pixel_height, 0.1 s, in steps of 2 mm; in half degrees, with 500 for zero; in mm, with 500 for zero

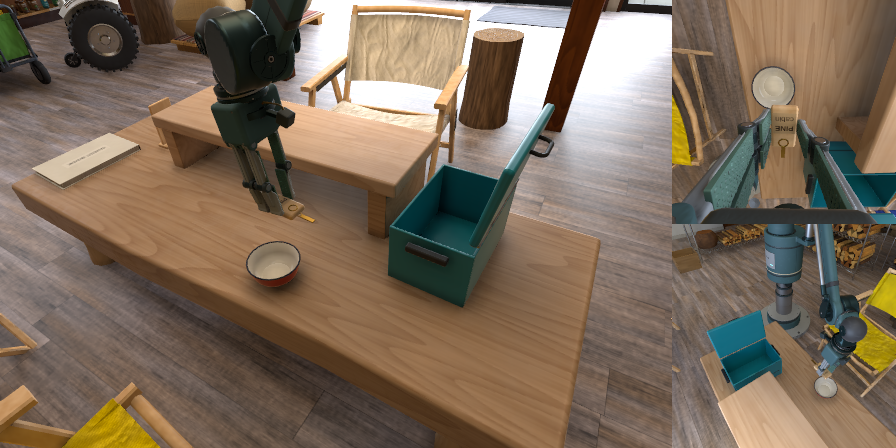R -145 474 659, 14 99 -7, 56 -3 83, 44. Camera 1070, -4 65 76, 100 6 0

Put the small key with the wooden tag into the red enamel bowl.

R264210281500500501490
